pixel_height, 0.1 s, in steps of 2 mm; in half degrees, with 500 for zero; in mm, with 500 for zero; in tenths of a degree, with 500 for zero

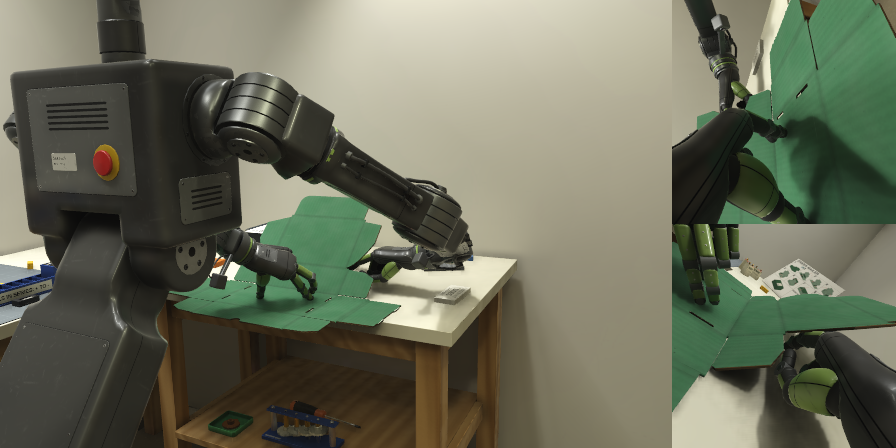R 69 384 1258, -43 86 27, -72 -51 47, 0, tips 33 78 94, 27 112 120, 5 41 64, -10 38 59, -22 38 55. L -116 369 1183, 12 80 59, -99 8 9, 94, tips 11 9 123, 23 -98 127, 6 -101 126, -10 -40 66, -21 -39 60. Base. Camera 1184, 0 18 98, 100 3 0

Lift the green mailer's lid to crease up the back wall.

R368282409492491499500t500500500i501502499m500500500r500501500l500500501 L283298402499501503498t506498501i510496498m500500500r500500500l500500500 B500500500
